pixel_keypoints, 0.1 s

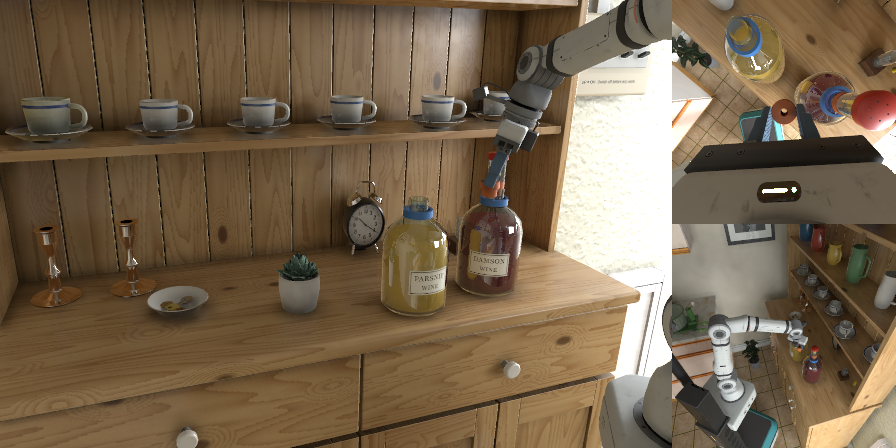R 308 -90 1107, -29 87 41, 39 -28 88, 35. Base. Camera 521, 1 -95 -31

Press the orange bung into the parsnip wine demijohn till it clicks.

R652337488625423506628421478
